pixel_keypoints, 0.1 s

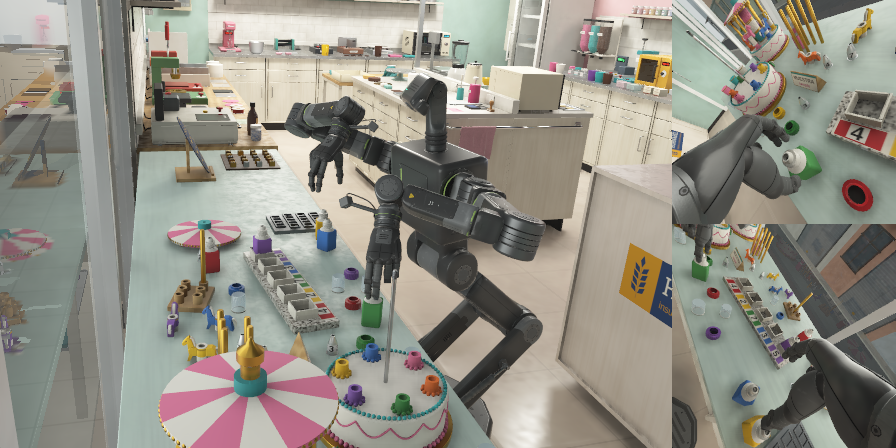R -23 -116 1824, -4 94 34, -63 24 -74, 93, tips 15 -8 124, 23 98 125, 6 102 125, -10 40 66, -21 39 60. L 87 144 1444, -4 94 35, 16 -34 93, 54, tips 15 -13 124, 24 -81 126, 7 -82 125, -10 -40 66, -21 -39 59. Base. Camera 724, 5 -94 -35

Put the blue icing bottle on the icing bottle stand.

R492407511500462506481472515t500513500i501488500m500488500r500500500l500500501 L539539508538602505534621510t500496500i500502500m500503500r500499500l500499500 B500500500
